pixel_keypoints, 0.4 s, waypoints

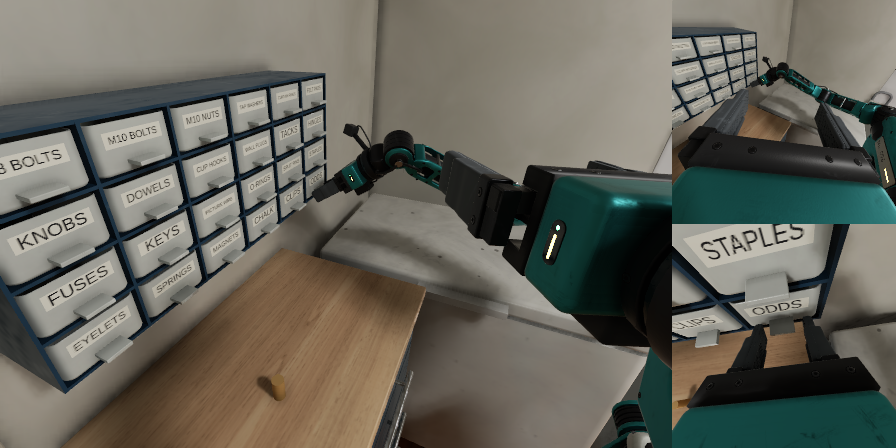R -27 -80 809, -74 34 58, 42 -43 80, 52. L 134 -31 236, -1 -39 92, 100 6 4, 94. Camera 556, 0 -88 -48

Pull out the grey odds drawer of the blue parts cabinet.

R527416500485452522490445480 L857560500
